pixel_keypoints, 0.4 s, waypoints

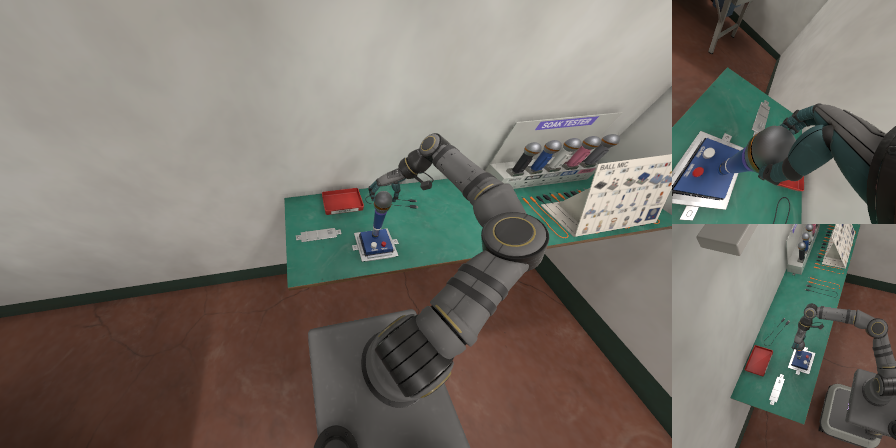R 159 -87 749, 0 63 78, -99 -13 10, 54, tips 13 5 104, 20 72 105, 5 71 105. Base. Camera 1558, 0 -63 -78

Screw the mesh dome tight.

R553416500552468484540452515t500506500i500497500m500498499 B500500500
